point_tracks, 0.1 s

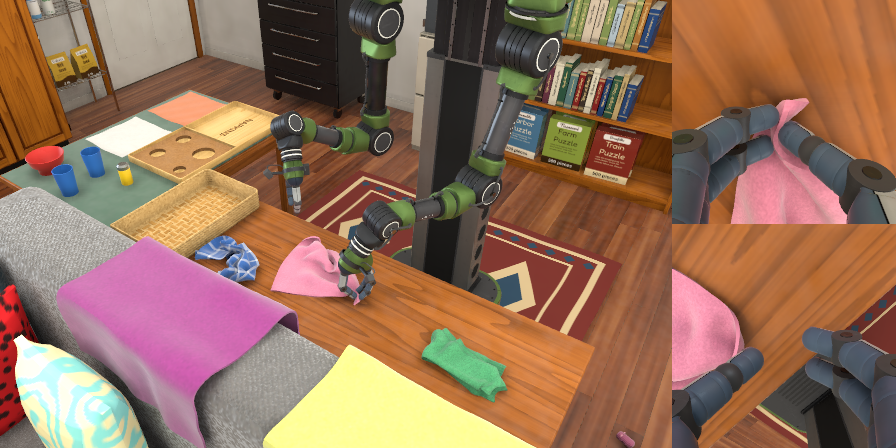R -120 -59 1647, 2 80 61, -21 -59 78, 27, tips 0 -23 146, 12 21 147, -12 22 147. L 52 185 1466, 2 79 61, -93 24 -28, 0, tips 0 5 146, 12 -12 147, -12 -13 146. Base. Camera 1065, -2 -80 -61
0: (292.3, 169.0, 1.575)
1: (296.1, 207.7, 1.629)
2: (293.7, 199.0, 1.666)
3: (0.000, -0.023, 0.146)
4: (0.012, 0.021, 0.147)
5: (-0.012, 0.022, 0.147)
10: (354.5, 258.4, 1.393)
11: (351.0, 293.4, 1.463)
12: (358.1, 291.3, 1.469)
13: (0.000, 0.005, 0.146)
14: (0.012, -0.012, 0.147)
15: (-0.012, -0.013, 0.146)
base: (0.000, 0.000, 0.000)

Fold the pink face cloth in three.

0: (292.4, 169.0, 1.575)
1: (296.2, 207.7, 1.629)
2: (293.8, 198.9, 1.666)
10: (354.5, 258.3, 1.393)
11: (351.2, 293.3, 1.463)
12: (358.1, 291.2, 1.469)
13: (0.000, -0.007, 0.140)
14: (0.012, -0.002, 0.143)
15: (-0.012, -0.005, 0.143)
base: (0.000, 0.041, 0.001)
